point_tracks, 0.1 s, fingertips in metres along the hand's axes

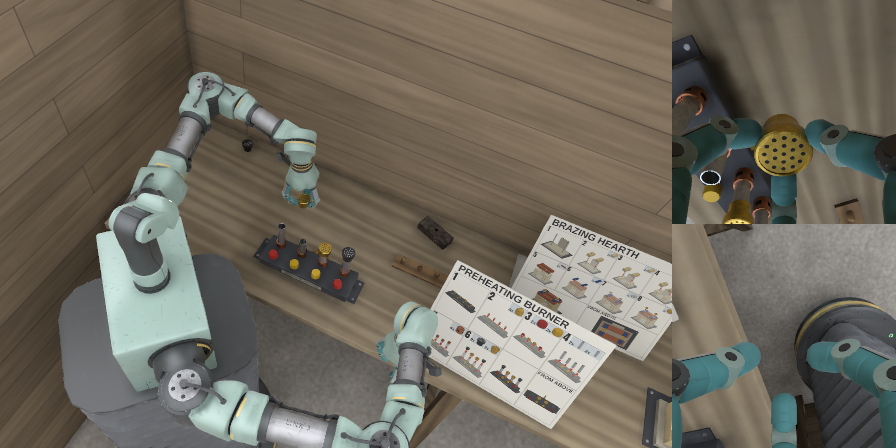R 144 348 1303, -11 58 81, -93 22 -28, 36, tips 0 -26 146, 23 13 146, -23 13 147. L -94 -74 1538, -1 56 83, 25 -80 55, 33, tips 0 24 146, 22 -13 147, -21 -12 147. Base. Camera 2232, 10 -58 -81
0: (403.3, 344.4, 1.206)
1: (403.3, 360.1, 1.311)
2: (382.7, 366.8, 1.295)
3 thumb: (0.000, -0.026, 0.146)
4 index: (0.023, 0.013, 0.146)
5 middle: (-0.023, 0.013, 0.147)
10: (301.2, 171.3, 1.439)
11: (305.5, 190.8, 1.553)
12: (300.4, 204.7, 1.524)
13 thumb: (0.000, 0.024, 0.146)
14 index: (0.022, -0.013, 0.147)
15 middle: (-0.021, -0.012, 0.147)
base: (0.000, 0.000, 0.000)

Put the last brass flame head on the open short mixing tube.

0: (403.4, 344.5, 1.206)
1: (403.3, 360.1, 1.311)
2: (382.7, 366.8, 1.295)
4 index: (0.022, 0.013, 0.146)
5 middle: (-0.022, 0.013, 0.147)
10: (303.0, 191.3, 1.402)
11: (307.5, 212.5, 1.511)
12: (302.4, 222.5, 1.491)
13 thumb: (0.000, 0.014, 0.142)
14 index: (0.009, -0.005, 0.141)
15 middle: (-0.009, -0.005, 0.141)
base: (0.000, 0.000, -0.001)
